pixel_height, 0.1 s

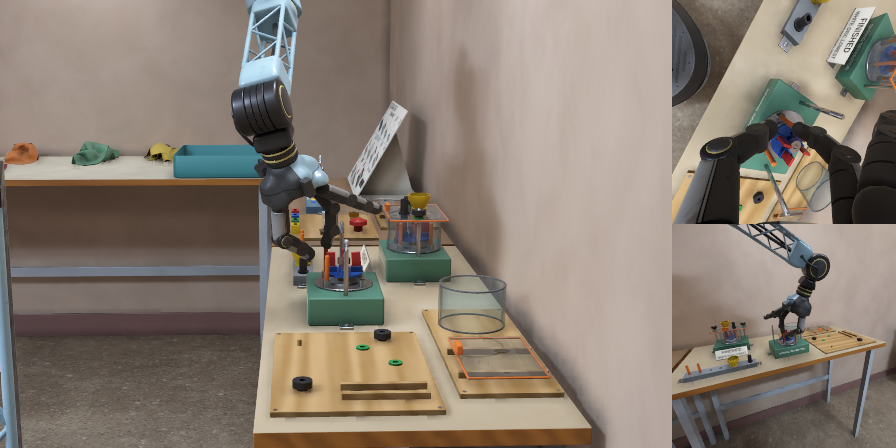R -36 372 1653, 31 90 32, 77 -43 47, 17, tips 0 -20 176, 30 122 159, 0 21 178, -30 123 158. Camera 484, 0 20 98, 100 0 0

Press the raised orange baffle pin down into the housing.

R315244110499500501497t500500500i500504497m500496500r500502498
